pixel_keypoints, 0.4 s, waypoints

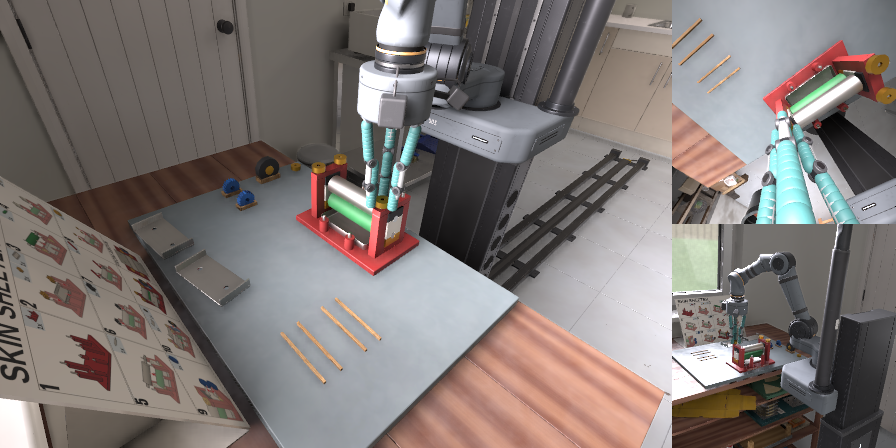R 75 -43 592, -3 80 60, -76 -41 51, 24. Base. Camera 467, 3 -80 -60

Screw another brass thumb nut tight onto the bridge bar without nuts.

R554353500546468497544452504 B500500500
